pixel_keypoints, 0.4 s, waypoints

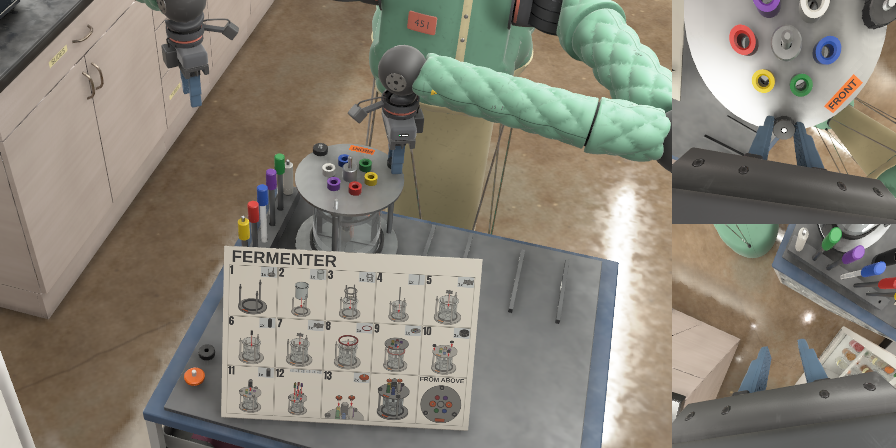R -280 -254 1750, -2 73 68, 41 63 -66, 39. L 114 -121 1736, -2 73 68, -11 -68 72, 28. Base. Camera 1304, 2 -73 -68

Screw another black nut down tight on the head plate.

R350225500352293500361317500 L562331500549393501567419499 B500500500
